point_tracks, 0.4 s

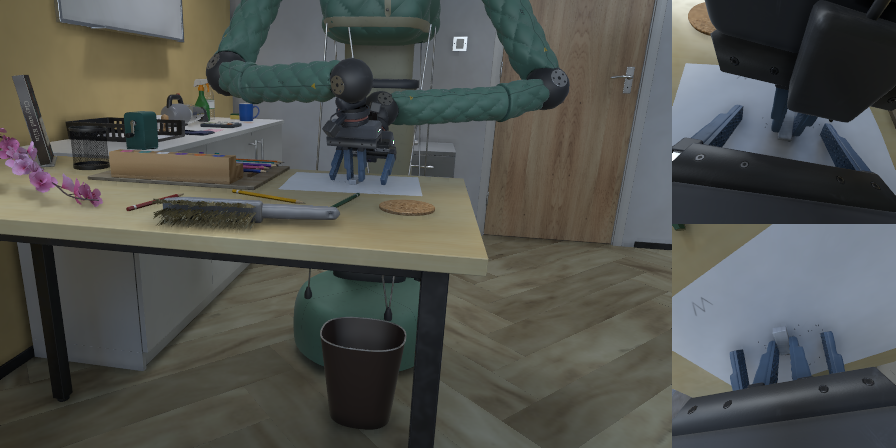R 45 -110 1124, 6 87 48, -93 -12 33, 16. L 50 -108 1127, -28 82 -49, -93 -12 34, 109. Base. Camera 958, 2 -96 -27
0: (352.5, 121.8, 1.066)
1: (362.6, 174.5, 1.118)
2: (347.3, 173.2, 1.130)
10: (370.4, 135.3, 1.186)
11: (330.4, 172.5, 1.148)
12: (385.0, 177.5, 1.105)
base: (0.000, 0.000, 0.000)

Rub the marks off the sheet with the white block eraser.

0: (355.9, 122.7, 1.064)
1: (362.3, 175.2, 1.119)
2: (353.7, 174.4, 1.126)
10: (370.9, 140.6, 1.187)
11: (331.2, 178.8, 1.152)
12: (386.0, 183.9, 1.108)
base: (0.000, 0.000, -0.002)
